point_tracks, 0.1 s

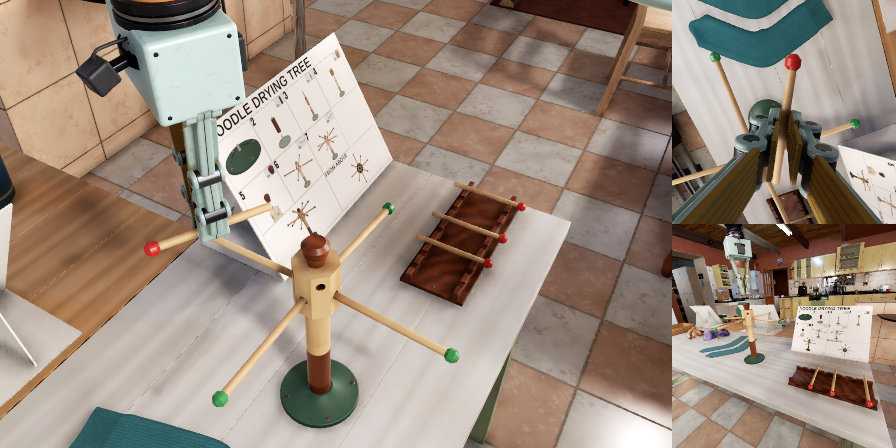R -140 -8 714, 1 74 68, -49 -58 64, 8. Camera 856, 0 -74 -67
0: (189.7, 124.5, 0.633)
1: (212.4, 223.2, 0.705)
2: (203.1, 208.5, 0.723)

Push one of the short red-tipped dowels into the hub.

0: (194.3, 169.5, 0.666)
1: (211.5, 258.3, 0.740)
2: (208.1, 246.7, 0.754)
